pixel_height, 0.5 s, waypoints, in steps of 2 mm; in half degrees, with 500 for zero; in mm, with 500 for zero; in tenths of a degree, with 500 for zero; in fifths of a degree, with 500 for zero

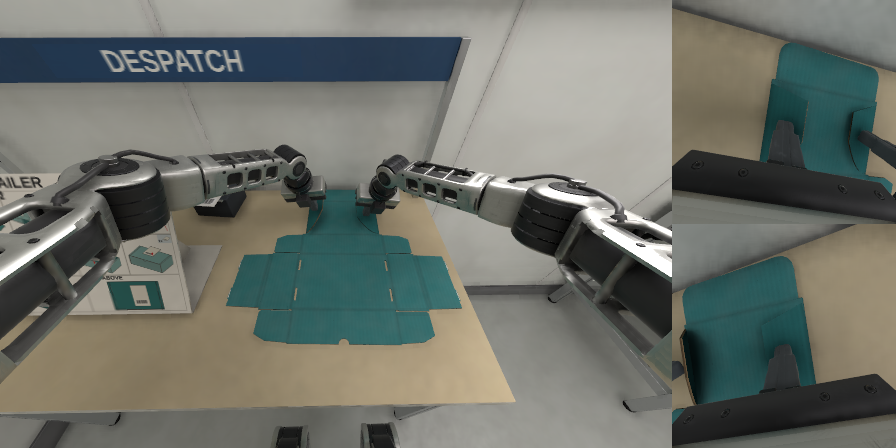R 95 470 514, -17 92 36, 99 16 5, 0. L -67 449 515, 18 92 35, 98 -16 -7, 0. Base. Head -1 46. Camera 1312, 0 71 70, 100 0 0

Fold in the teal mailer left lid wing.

R365214415499500500500 L319212417500500499500 B500500500
